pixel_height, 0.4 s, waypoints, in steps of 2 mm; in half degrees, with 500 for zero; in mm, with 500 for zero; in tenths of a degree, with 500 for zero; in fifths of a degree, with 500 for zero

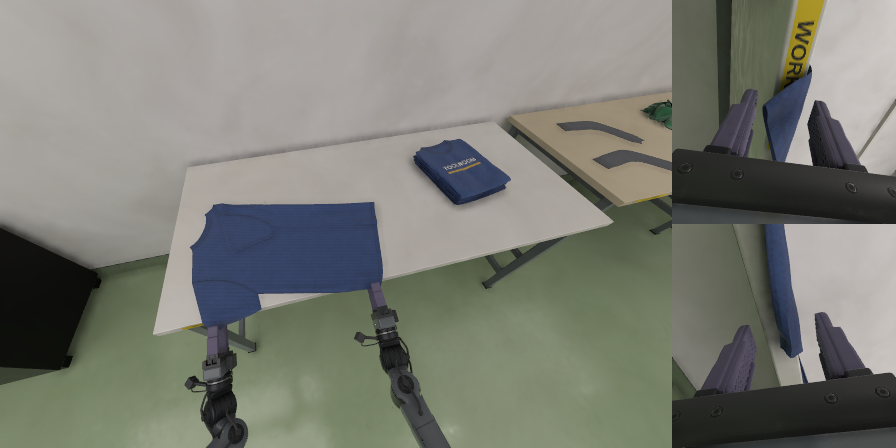R 126 734 261, -21 -16 97, 3 -99 -16, 58. L -362 746 138, -19 -31 93, 6 -95 -31, 50. Base. Head 0 54. Camera 1521, 0 81 58, 100 0 0

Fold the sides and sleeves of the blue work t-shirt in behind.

R373286396493500498453 L215325394483500497461 B500500500
